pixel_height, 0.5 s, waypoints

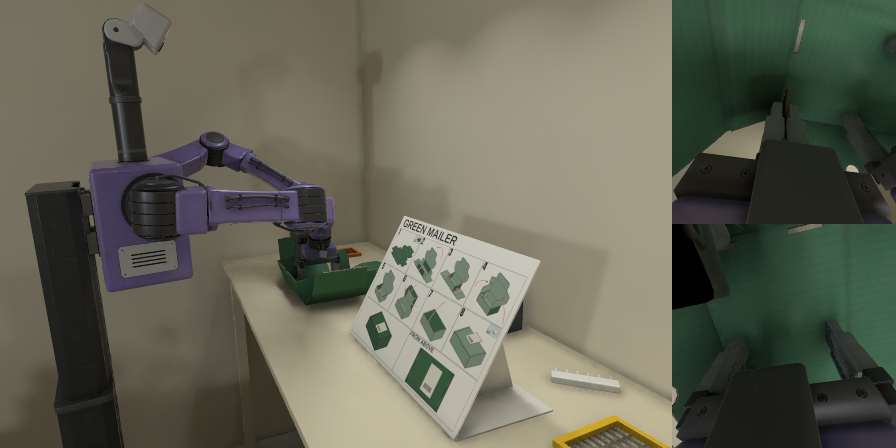R -72 458 1344, -7 98 20, 94 0 34, 94. L -137 418 1432, -14 99 -5, 34 0 -94, 6. Base. Camera 476, -1 21 98, 100 4 0

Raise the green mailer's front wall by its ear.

R318283008500501500501 L304267031499500503512 B500500500
